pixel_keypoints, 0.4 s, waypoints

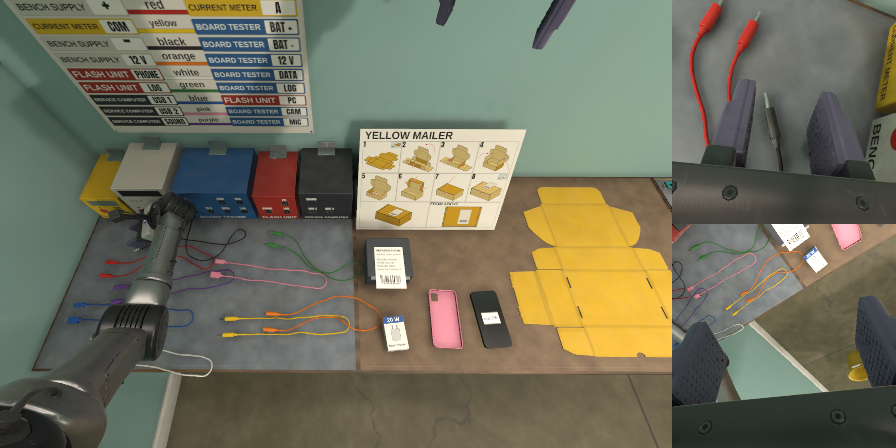R 172 -224 329, 0 48 88, 90 38 -21, 94. L -557 34 851, -83 41 38, -20 -86 47, 40. Base. Camera 823, 0 -48 -88

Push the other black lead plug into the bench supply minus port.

R731069501 L335501541310515534308537542 B500500500
